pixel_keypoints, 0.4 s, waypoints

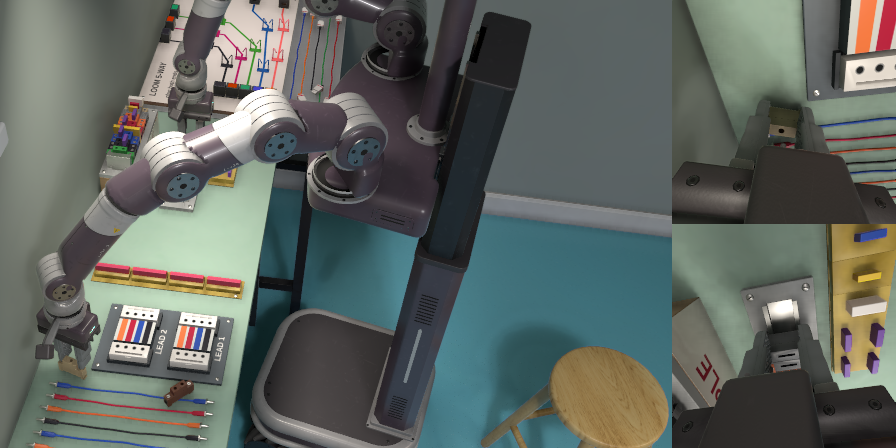R -336 -202 1985, -11 69 72, 99 12 3, 29. L -476 240 1556, -11 69 72, 93 33 -18, 29. Base. Camera 1378, 11 -69 -72

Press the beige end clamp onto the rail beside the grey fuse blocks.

R355308500341366500369371500 L231614484243679487233672483 B500500500
